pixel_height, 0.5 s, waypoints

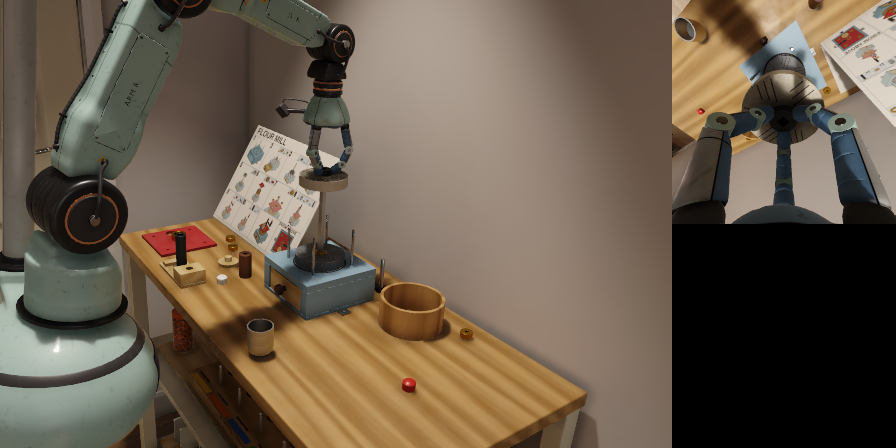R -7 343 1216, 0 100 -1, 48 1 88, 25, tips 0 -21 146, 17 10 146, -18 10 146. Base. Camera 641, 2 36 93, 100 -5 0

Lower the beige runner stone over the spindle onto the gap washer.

R323171287500500500485t500523488i471483480m529484481 B500500500
